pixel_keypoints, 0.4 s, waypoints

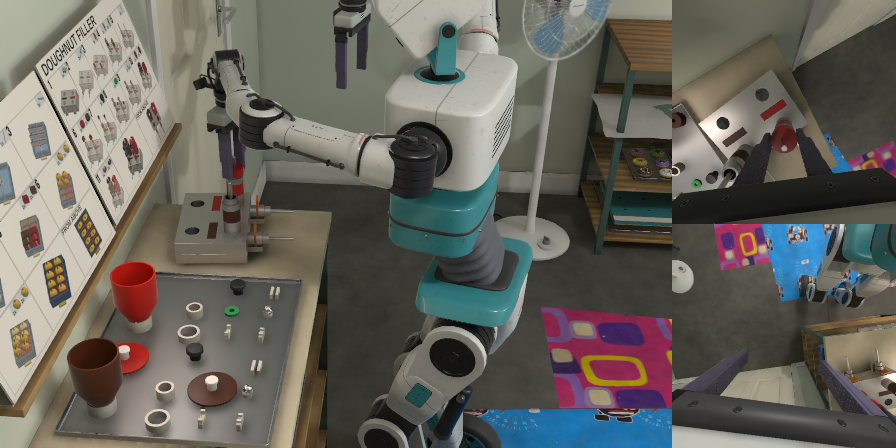R 39 -374 2214, -1 85 52, -37 48 -79, 128. L -240 -130 2086, 0 85 52, 42 -47 78, 45. Base. Camera 1128, 1 -85 -52

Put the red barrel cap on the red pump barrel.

R515205500 L395347501412410498385425503 B500500500
